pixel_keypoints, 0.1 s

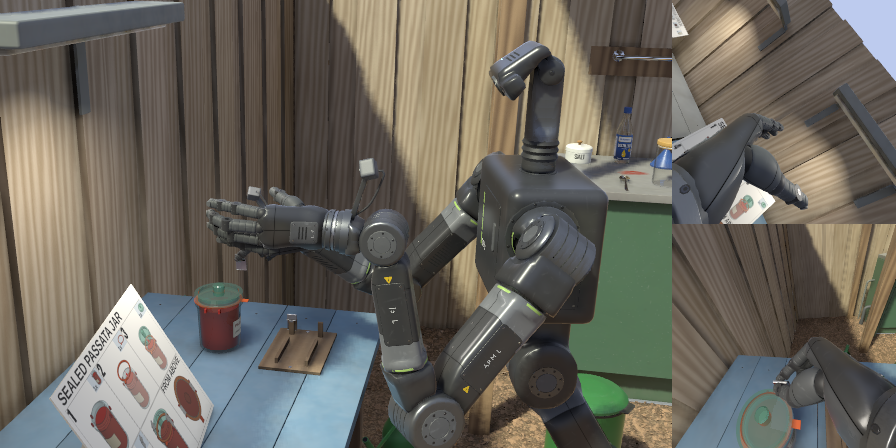R -216 70 1817, -72 57 40, 26 -32 91, 0, tips 15 36 124, 17 50 125, 6 45 63, -10 43 56, -22 42 51. L -137 -36 1206, -68 -33 65, 72 -22 65, 96, tips 15 12 123, 21 -106 124, 4 -106 125, -13 -107 122, -28 -104 102. Base. Camera 1692, 2 -95 -31

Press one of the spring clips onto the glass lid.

R425500500388546499391542500t501512496i502489496m500500500r500499500l500500500 L461502500439452500378475500 B500500500
